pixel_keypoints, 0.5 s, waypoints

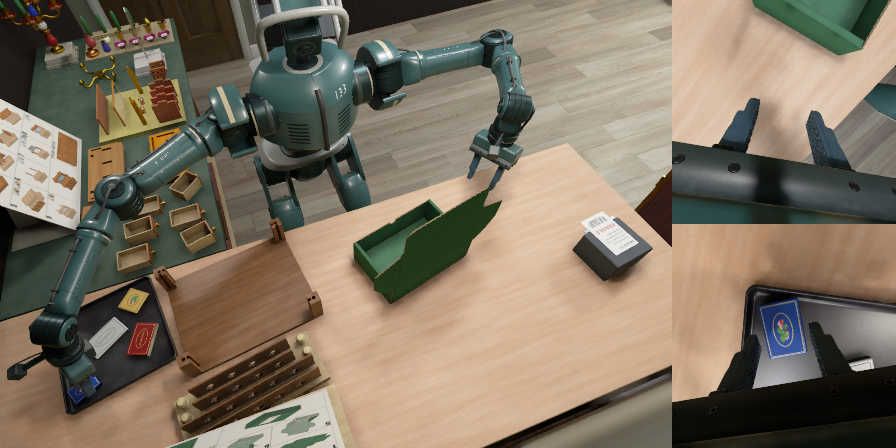R -578 359 920, -15 74 66, -78 -50 38, 53. L 384 -117 1068, -12 71 70, -73 -54 42, 52. Base. Camera 968, -5 -57 -82

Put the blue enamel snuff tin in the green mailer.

R236694516260751515243720515 L661375501632423501655443501 B500500500
